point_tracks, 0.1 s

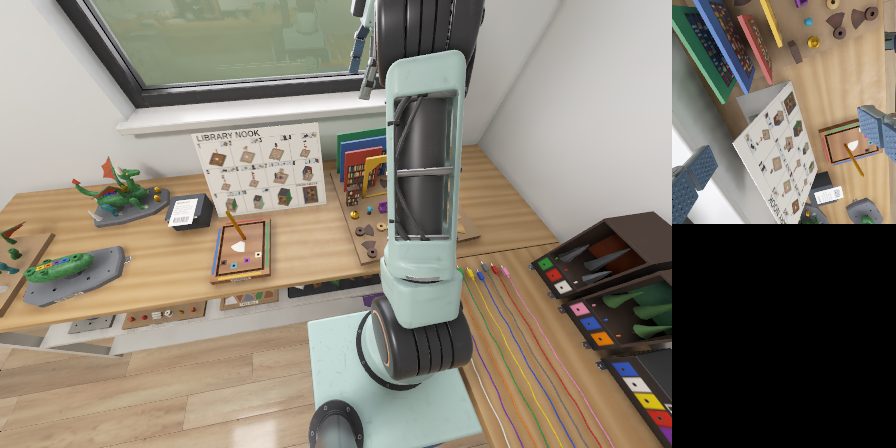R 56 -356 574, -20 59 78, 12 81 -58, 138. Base. Head -10 55. Camera 1479, 0 -57 -82
0: (372.1, 23.6, 0.480)
1: (351.7, 71.1, 0.619)
2: (362.8, 99.0, 0.528)
base: (0.000, 0.000, 0.000)
head: (-0.171, 0.962)

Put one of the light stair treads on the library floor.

0: (376.1, 22.7, 0.483)
1: (356.0, 69.5, 0.623)
2: (364.9, 97.6, 0.533)
